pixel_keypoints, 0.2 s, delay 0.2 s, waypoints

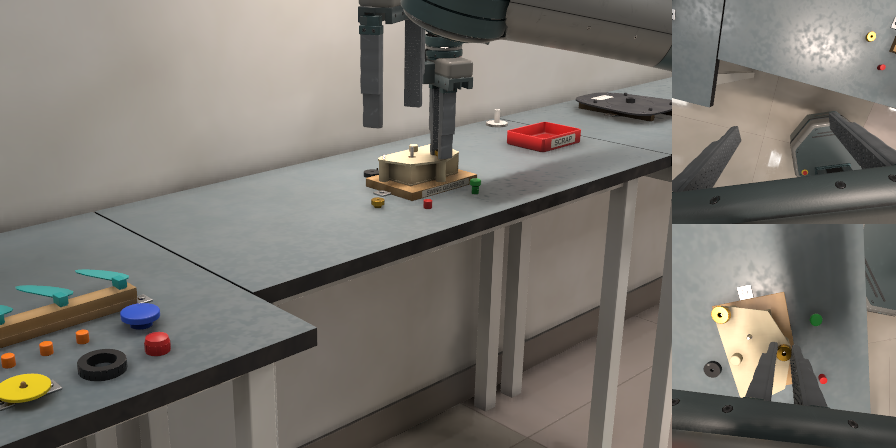R 186 -131 1633, 1 94 33, 36 30 -88, 20. L 78 -156 1234, 1 94 33, 44 -30 85, 128. Camera 491, -1 -94 -33

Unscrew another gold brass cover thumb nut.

R605289500598384503608394497 L557189500577310500534342500
